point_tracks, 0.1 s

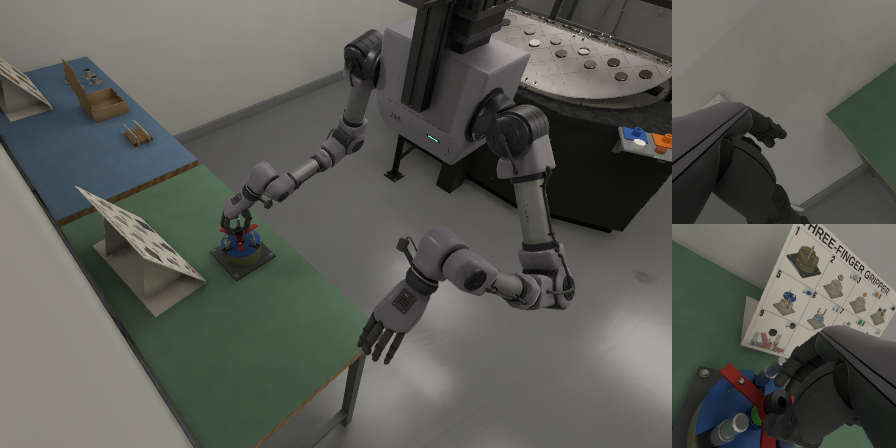R -331 17 1411, -7 69 72, -93 22 -30, 29, tips 15 25 125, 22 69 125, 5 68 126, -11 40 65, -27 37 59. L 102 223 878, -5 69 73, 74 -46 49, 96, tips 15 12 123, 26 -105 124, 5 -106 125, -16 -106 122, -40 -102 103. Base. Camera 1193, 5 -69 -72
0: (233.6, 202.4, 1.324)
1: (244.5, 226.4, 1.419)
2: (230.1, 229.6, 1.404)
3: (0.015, 0.025, 0.125)
4: (0.022, 0.069, 0.125)
5: (0.005, 0.068, 0.126)
6: (-0.011, 0.040, 0.065)
7: (-0.027, 0.037, 0.059)
10: (392.3, 296.8, 0.791)
11: (401.7, 312.9, 0.906)
12: (364.2, 345.2, 0.850)
13: (0.015, 0.012, 0.123)
14: (0.026, -0.105, 0.124)
15: (0.005, -0.106, 0.125)
16: (-0.016, -0.106, 0.122)
17: (-0.040, -0.102, 0.103)
base: (0.000, 0.000, 0.000)

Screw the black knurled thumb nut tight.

0: (233.3, 201.9, 1.326)
1: (242.9, 224.2, 1.425)
2: (231.6, 231.7, 1.398)
3: (0.015, 0.024, 0.125)
4: (0.022, 0.068, 0.125)
7: (-0.027, 0.038, 0.059)
10: (392.2, 296.5, 0.791)
11: (401.7, 312.7, 0.907)
12: (364.2, 345.0, 0.850)
